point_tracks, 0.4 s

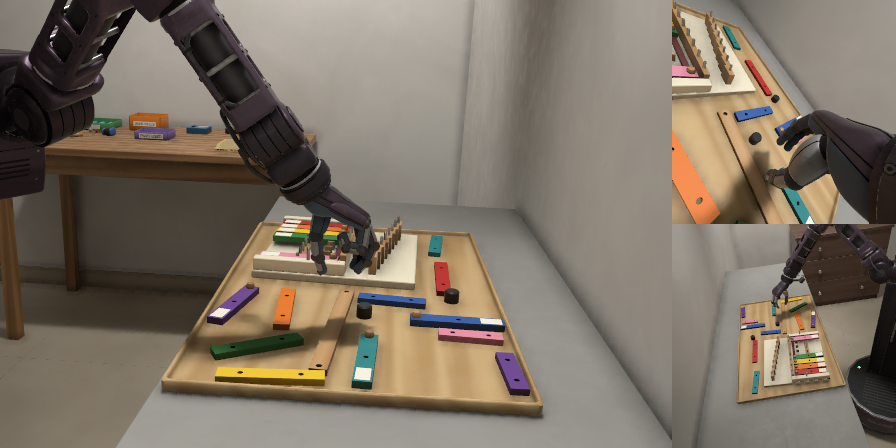R 5 53 931, -4 96 29, 94 -6 32, 34, tips 12 16 105, 20 62 106, 5 63 105, -9 34 55, -18 33 50. Base. Camera 401, 4 -96 -27
0: (342.5, 174.4, 0.896)
1: (319.1, 265.2, 0.922)
2: (357.7, 262.1, 0.939)
3: (0.012, 0.016, 0.105)
4: (0.020, 0.062, 0.106)
5: (0.005, 0.063, 0.105)
6: (-0.009, 0.034, 0.055)
7: (-0.018, 0.033, 0.050)
base: (0.000, 0.000, 0.000)

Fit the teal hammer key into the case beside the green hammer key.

0: (366.6, 202.8, 0.800)
1: (338.6, 300.7, 0.833)
2: (384.2, 303.0, 0.832)
4: (0.020, 0.062, 0.105)
5: (0.005, 0.062, 0.105)
